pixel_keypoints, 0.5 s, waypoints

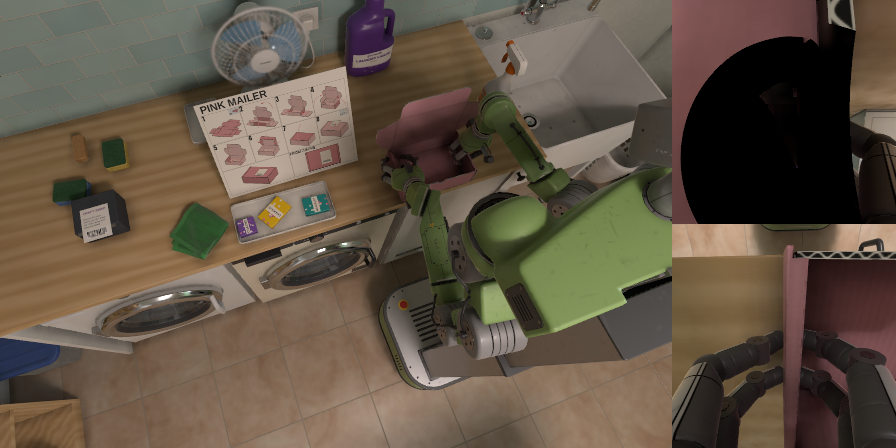R 402 -217 1264, -5 30 95, -94 31 -14, 3, tips 18 -5 143, 18 14 144, -18 13 143, -18 -6 143. L 186 -188 1239, -18 -53 83, -98 19 -10, 34, tips 18 25 146, 18 -25 146, -18 -24 147, -18 26 147. Base. Camera 2021, 2 -36 -93

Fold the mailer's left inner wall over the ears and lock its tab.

R638368500626396499623397500t500520487i501470483m501468480r501532477 L570439514551414511565411510t500499500i500501500m500499500r500498500 B500500500
